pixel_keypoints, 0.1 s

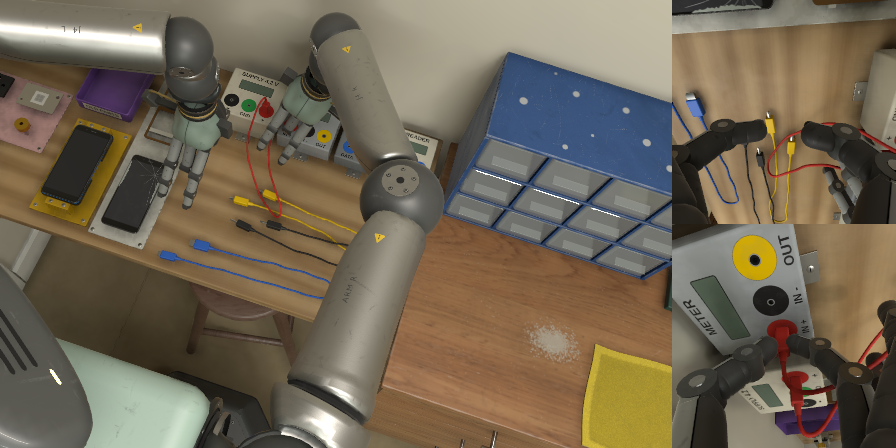R -77 -192 1214, -32 24 92, -47 80 -37, 5, tips 0 -14 142, 23 78 145, 0 9 146, -23 77 145. L -222 -123 1130, -9 38 92, 43 -82 38, 24, tips 0 22 129, 23 -103 129, 0 -20 130, -23 -102 129. Base. Camera 1126, 9 -37 -92

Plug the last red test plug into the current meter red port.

R476308506461343505455354506t500513495i500500500m500476488r500500500 L364336500377378500365405501t500500500i500500500m500500500r500501501 B500500500
